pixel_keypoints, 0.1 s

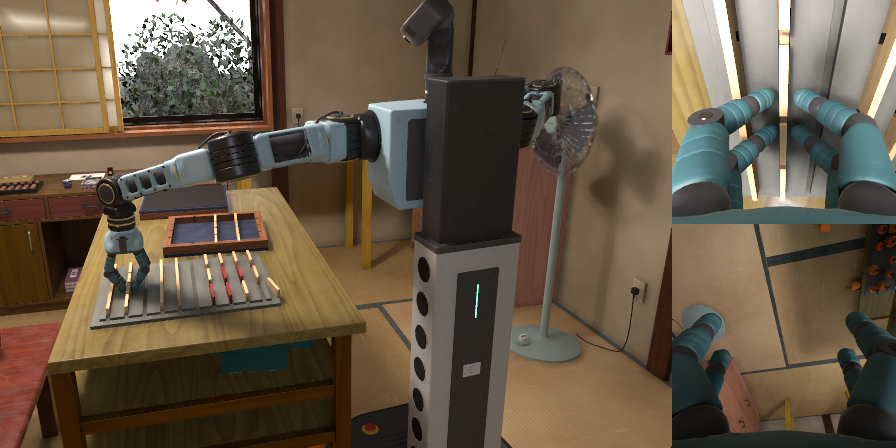R 324 -173 1915, 0 95 32, -100 3 -8, 102, tips 18 -59 131, 19 59 131, -19 59 131, -19 -59 131. L -479 135 1378, 0 95 31, 96 -9 26, 14, tips 18 15 131, 19 -15 131, -19 -13 131, -19 15 131. Base. Camera 587, 0 -95 -31

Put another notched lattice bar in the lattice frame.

R601363500617418500583419500t500500500i500500500m500500500r500501500 L289513500300585500288588501t500496500i500505500m500506500r500495500 B500500500
